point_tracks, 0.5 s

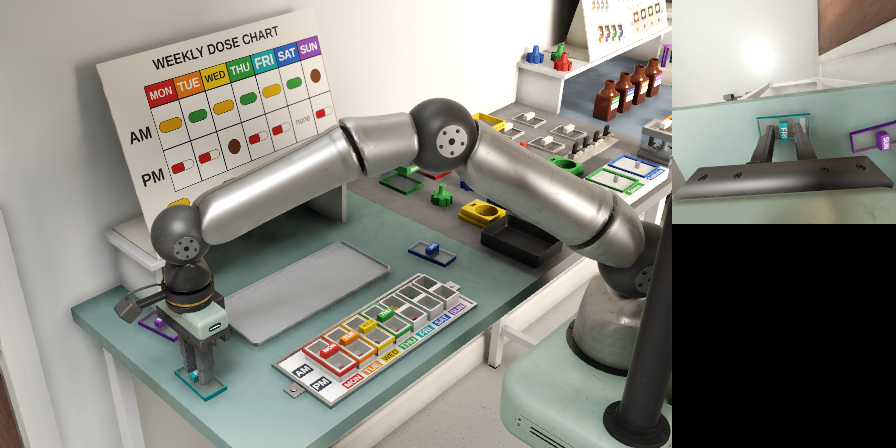R -195 206 1111, 1 86 51, -68 -37 64, 26. Base. Camera 1616, -1 -86 -51
0: (188.9, 299.1, 1.050)
1: (206.8, 375.7, 1.096)
2: (188.5, 359.8, 1.126)
base: (0.000, 0.000, 0.000)

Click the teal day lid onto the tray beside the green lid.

0: (189.1, 300.9, 1.052)
1: (203.2, 374.0, 1.104)
2: (192.4, 364.7, 1.121)
